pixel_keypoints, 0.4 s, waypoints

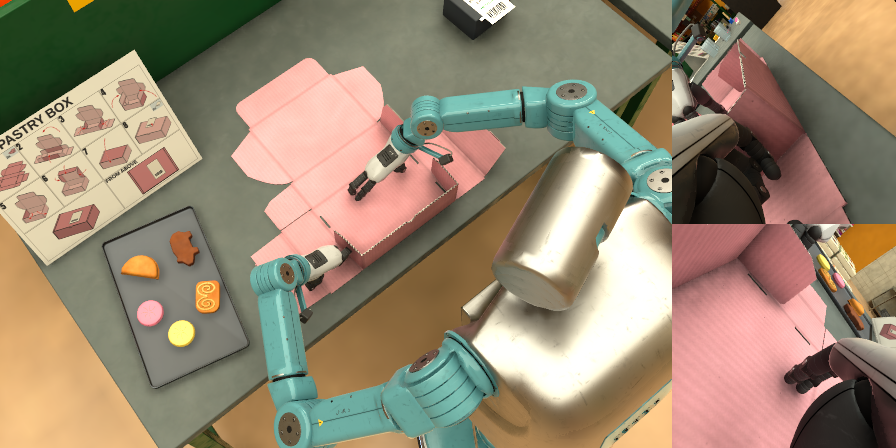R 98 -94 1693, -3 30 95, -85 50 -18, 96, tips 15 -14 122, 21 107 124, 3 109 125. L -15 104 1616, 8 30 95, -74 65 -15, 26, tips 16 -19 106, 17 -75 108, 6 -44 74. Base. Camera 1527, -6 -40 -91

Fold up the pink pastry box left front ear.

R547410508563423507523458508t499506501i501499501m500500501 L510511510503546510523526509t500500500i500499500m500500501 B500500500
